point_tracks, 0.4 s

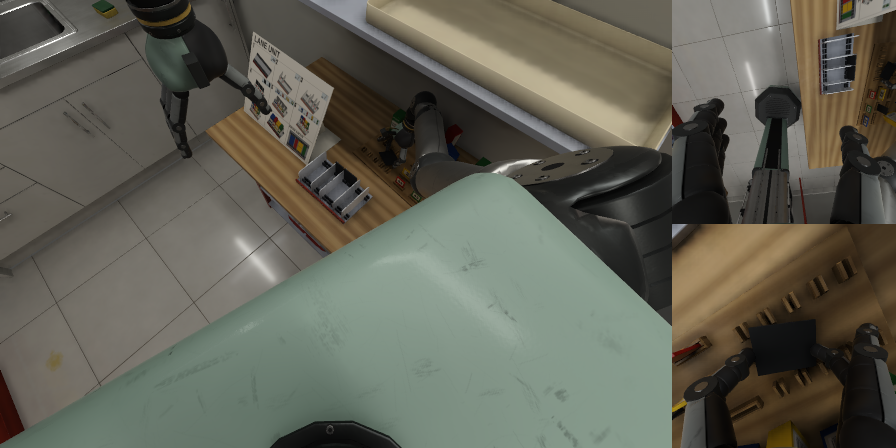R 216 -264 974, -23 44 87, -24 -89 39, 63, tips 0 -42 145, 23 86 142, 0 38 147, -23 86 141. L -190 -171 422, 0 41 91, 86 -47 21, 126, tips 0 76 145, 23 -74 147, 0 -74 147, -23 -74 147. Base. Head -31 66. Camera 820, 0 -40 -91
0: (405.1, 131.8, 0.869)
1: (394.1, 163.6, 0.958)
2: (387.2, 146.9, 0.989)
3: (0.000, -0.042, 0.145)
4: (0.023, 0.086, 0.142)
5: (0.000, 0.038, 0.147)
6: (-0.023, 0.086, 0.141)
10: (182.6, 46.9, 0.312)
11: (261.9, 105.5, 0.437)
12: (179.4, 139.0, 0.406)
13: (0.000, 0.076, 0.145)
14: (0.023, -0.074, 0.147)
15: (0.000, -0.074, 0.147)
16: (-0.023, -0.074, 0.147)
base: (0.000, 0.000, 0.000)
head: (-0.543, 1.151)

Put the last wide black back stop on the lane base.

0: (405.7, 129.2, 0.840)
1: (394.2, 160.6, 0.932)
2: (387.7, 146.6, 0.958)
3: (0.000, -0.031, 0.144)
4: (0.023, 0.089, 0.140)
5: (0.000, 0.020, 0.144)
6: (-0.023, 0.079, 0.145)
10: (182.0, 47.0, 0.311)
11: (261.7, 105.6, 0.436)
12: (178.9, 139.3, 0.406)
